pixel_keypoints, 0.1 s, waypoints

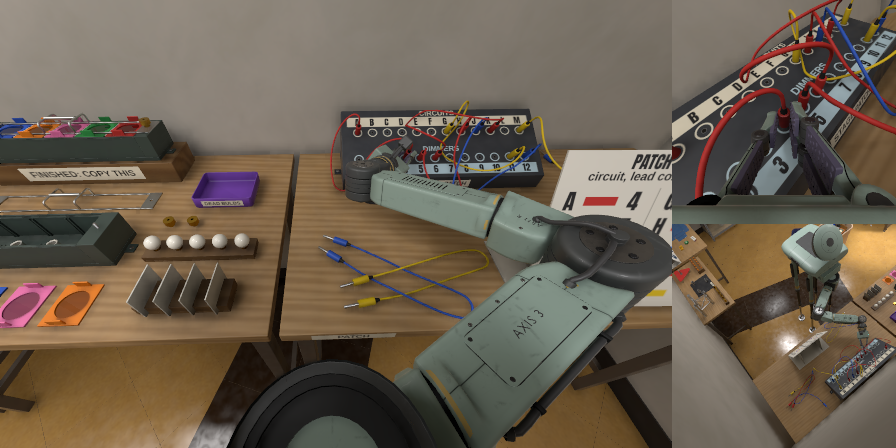R 188 -187 703, 55 -40 73, 69 71 -12, 15. Base. Head -2 47. Camera 1311, 0 -68 -73

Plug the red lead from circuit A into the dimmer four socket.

R550411496563388496574404495 B500500500 E502500
